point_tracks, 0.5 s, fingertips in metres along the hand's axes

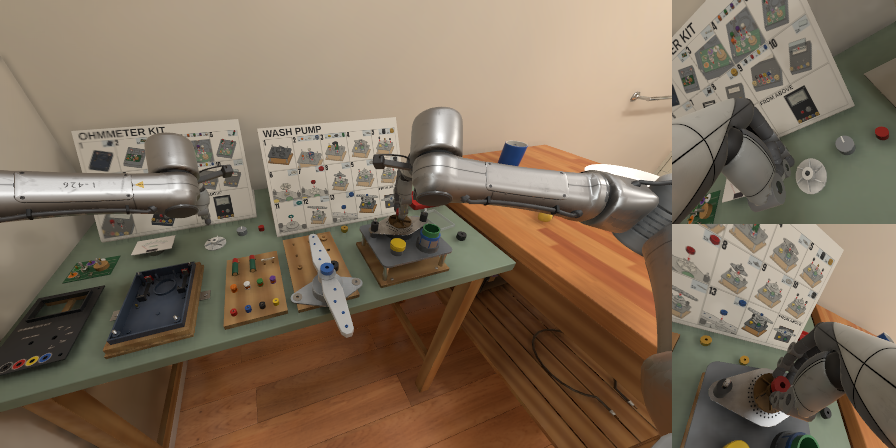R 158 -33 608, 0 81 59, 14 -58 80, 16, tips 16 34 134, 26 66 135, 6 67 135, -11 44 69. L -336 -9 656, 0 81 59, 52 50 -69, 0, tips 22 -47 87, 19 -51 134, 6 -47 80, -11 -44 71. Base. Camera 461, 0 -81 -59
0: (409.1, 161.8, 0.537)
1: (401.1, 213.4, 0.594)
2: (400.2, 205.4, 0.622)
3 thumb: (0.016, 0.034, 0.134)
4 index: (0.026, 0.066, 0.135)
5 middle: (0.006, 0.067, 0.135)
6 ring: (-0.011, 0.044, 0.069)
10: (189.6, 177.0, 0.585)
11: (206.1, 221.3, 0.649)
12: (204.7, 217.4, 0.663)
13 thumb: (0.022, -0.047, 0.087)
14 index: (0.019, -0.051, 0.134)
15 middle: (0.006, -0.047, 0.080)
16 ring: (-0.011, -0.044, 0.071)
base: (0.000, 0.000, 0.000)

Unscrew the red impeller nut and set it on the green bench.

0: (410.3, 160.7, 0.536)
1: (405.3, 209.9, 0.601)
2: (397.7, 206.8, 0.612)
3 thumb: (0.018, 0.061, 0.124)
4 index: (0.023, 0.054, 0.131)
5 middle: (0.006, 0.053, 0.129)
6 ring: (-0.011, 0.045, 0.063)
10: (189.9, 176.9, 0.585)
11: (206.3, 221.2, 0.649)
12: (204.9, 217.3, 0.663)
13 thumb: (0.023, -0.048, 0.087)
14 index: (0.019, -0.051, 0.135)
15 middle: (0.006, -0.047, 0.081)
16 ring: (-0.011, -0.043, 0.072)
